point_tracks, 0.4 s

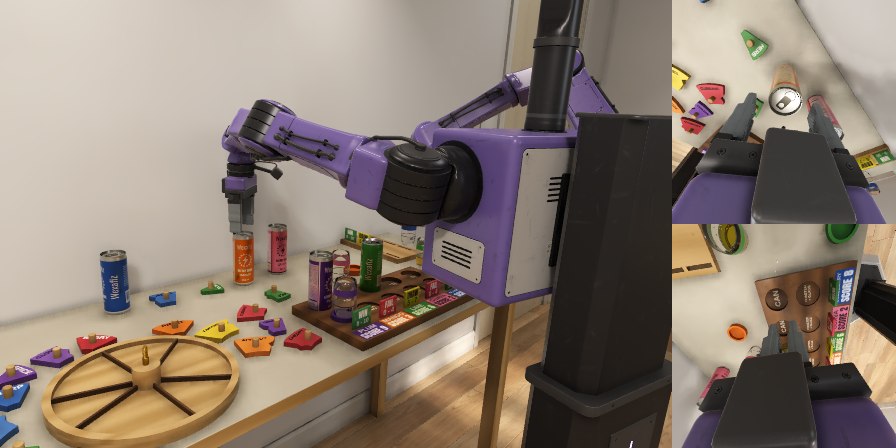R 221 -8 1257, -3 97 25, 69 20 -69, 15. L -237 -1 1211, -4 97 25, 17 -24 96, 75. Base. Camera 466, 4 -97 -25
0: (423.0, 174.3, 1.227)
1: (414.0, 218.6, 1.269)
2: (424.8, 221.2, 1.244)
10: (240.4, 175.4, 1.181)
11: (247.5, 218.4, 1.256)
12: (234.0, 227.3, 1.165)
base: (0.000, 0.000, 0.000)

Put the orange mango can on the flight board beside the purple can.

0: (422.8, 174.3, 1.227)
1: (413.9, 218.5, 1.269)
2: (424.7, 221.1, 1.245)
10: (241.4, 195.6, 1.196)
11: (248.4, 236.8, 1.271)
12: (235.1, 247.1, 1.180)
